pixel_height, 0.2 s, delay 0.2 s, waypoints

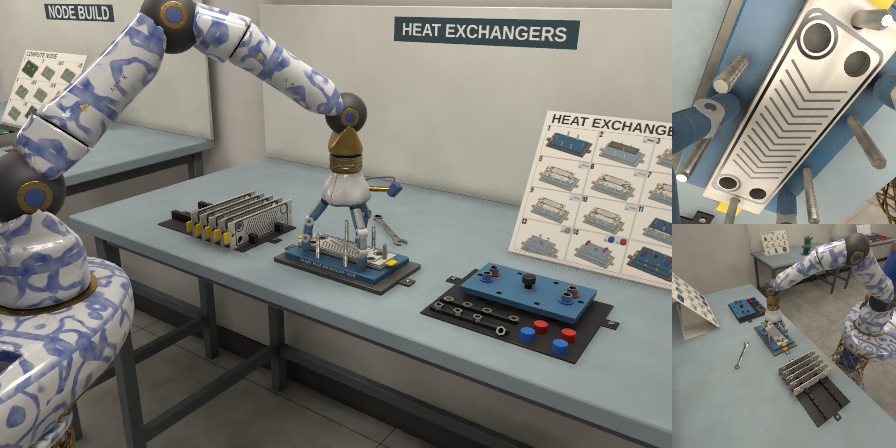R 17 454 1086, 0 100 0, -60 0 -80, 113, tips 0 -44 147, 63 40 146, -64 40 147. Base. Camera 496, 0 35 94, 100 1 0

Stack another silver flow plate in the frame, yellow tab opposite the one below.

R345245043501500500525t500475499i508502500m493501500 B500500500
